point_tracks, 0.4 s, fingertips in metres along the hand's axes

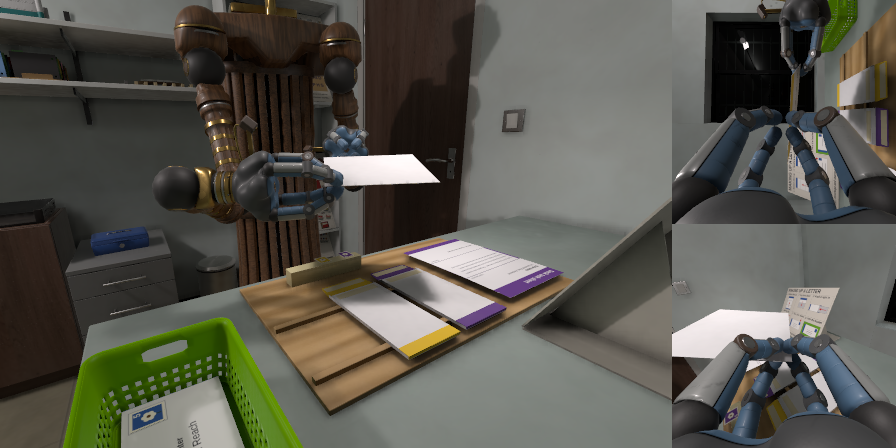R -2 -73 590, 100 -4 4, 5 93 -37, 4, tips 0 -12 178, 10 0 175, 0 12 177, -10 0 177. L 33 -183 807, 4 26 -96, -70 70 16, 16, tips 0 18 179, 18 0 179, 0 -18 179, -18 0 179. Base. Camera 330, -2 -96 -26
0: (267.8, 185.4, 0.586)
1: (333.5, 177.6, 0.595)
2: (334.1, 189.0, 0.586)
3 thumb: (0.000, -0.012, 0.178)
4 index: (0.010, 0.000, 0.175)
5 middle: (0.000, 0.012, 0.177)
6 ring: (-0.010, 0.000, 0.177)
10: (344.9, 148.3, 0.923)
11: (343.3, 155.4, 0.810)
12: (353.5, 144.7, 0.804)
13 thumb: (0.000, 0.018, 0.179)
14 index: (0.018, 0.000, 0.179)
15 middle: (0.000, -0.018, 0.179)
16 ring: (-0.018, 0.000, 0.179)
base: (0.000, 0.000, 0.000)

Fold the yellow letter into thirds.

0: (268.7, 186.1, 0.586)
1: (334.4, 180.7, 0.596)
2: (334.9, 189.2, 0.586)
3 thumb: (0.000, 0.004, 0.167)
4 index: (-0.007, 0.000, 0.164)
5 middle: (0.002, -0.007, 0.165)
6 ring: (0.013, -0.002, 0.159)
10: (344.3, 147.3, 0.885)
11: (337.7, 159.6, 0.775)
12: (358.2, 138.1, 0.764)
13 thumb: (0.000, 0.035, 0.179)
14 index: (0.034, 0.000, 0.179)
15 middle: (0.000, -0.035, 0.179)
16 ring: (-0.034, 0.000, 0.178)
